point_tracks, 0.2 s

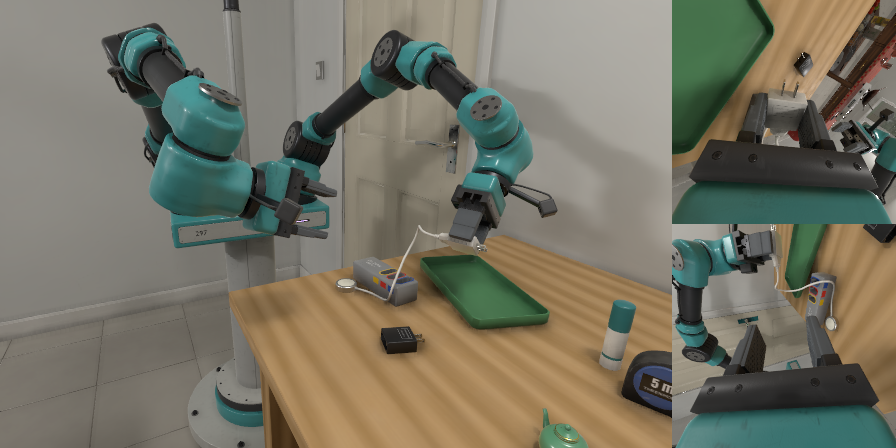R -25 -17 582, 82 22 53, -21 97 -7, 52. L 220 25 663, -45 86 -23, -49 -46 -75, 40. Camera 351, 0 -95 -30
0: (242.1, 190.4, 0.518)
1: (323.7, 188.1, 0.584)
2: (313.1, 235.2, 0.579)
10: (490.3, 178.7, 0.691)
11: (460.6, 230.1, 0.641)
12: (469.0, 245.1, 0.685)

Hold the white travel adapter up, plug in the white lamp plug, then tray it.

0: (242.4, 190.5, 0.519)
1: (323.9, 188.1, 0.584)
2: (313.4, 235.2, 0.579)
10: (490.3, 174.5, 0.683)
11: (467.7, 236.3, 0.650)
12: (473.8, 242.7, 0.692)
